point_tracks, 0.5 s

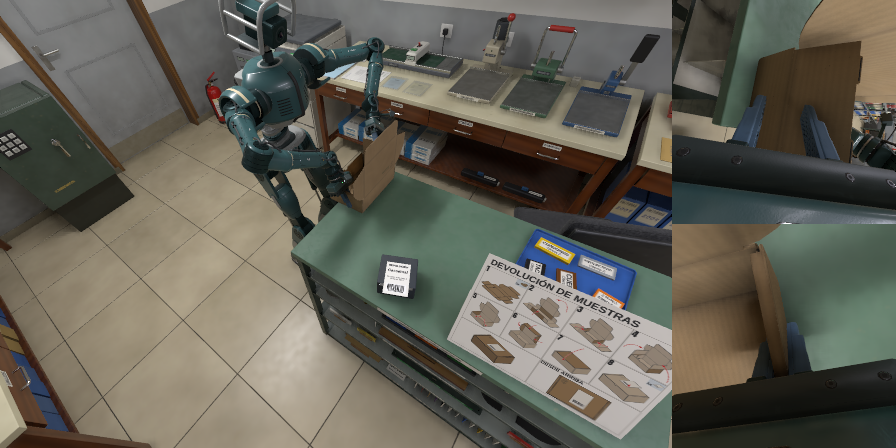R 60 -86 1255, 44 76 47, -60 64 -48, 9. L 193 -335 1341, 19 98 -10, -51 1 -86, 40. Base. Camera 1786, -10 -64 -76
0: (336.7, 178.1, 1.198)
1: (351.5, 200.2, 1.262)
2: (347.4, 204.5, 1.248)
10: (373.1, 121.6, 1.354)
11: (376.1, 145.8, 1.316)
12: (381.3, 148.5, 1.367)
base: (0.000, 0.000, 0.000)

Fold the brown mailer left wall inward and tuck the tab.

0: (336.7, 178.7, 1.204)
1: (350.7, 201.8, 1.263)
2: (347.8, 204.8, 1.252)
10: (372.6, 128.9, 1.314)
11: (374.7, 157.1, 1.309)
12: (381.2, 156.0, 1.356)
